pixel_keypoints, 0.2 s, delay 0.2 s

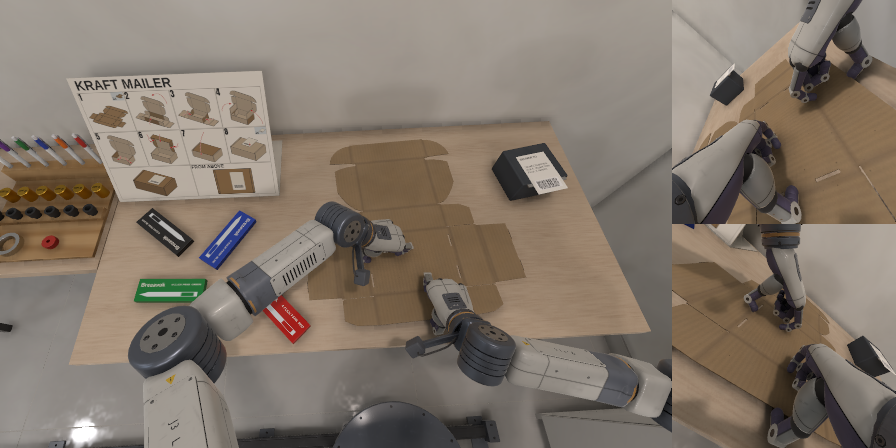R 206 179 722, 0 38 92, -10 -92 38, 37, tips 15 10 110, 15 80 110, 6 43 74, -10 40 66, -22 39 60. L 114 80 778, 2 45 89, -98 20 -8, 39, tips 16 -8 109, 15 -81 110, 6 -43 74, -10 -40 66, -21 -39 60. Base. Camera 728, -2 -47 -88

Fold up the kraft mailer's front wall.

R608597500593626505590598497t501505500i500500500m500499500r500500501l501500501 L550523521531558516557550517t503505500i500497502m500500500r500500501l501500500 B500500500
